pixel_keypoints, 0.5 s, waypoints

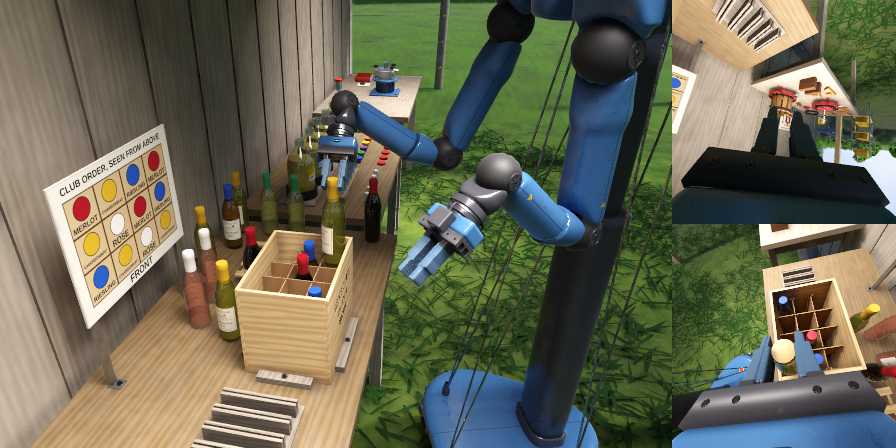R -9 -98 1230, -14 95 -28, -98 -9 19, 30. L 130 82 837, -67 74 -5, 51 40 -76, 20. Base. Camera 922, -2 -88 -47

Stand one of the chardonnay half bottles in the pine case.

R503443547503507549490506547 L622492500 B500500500
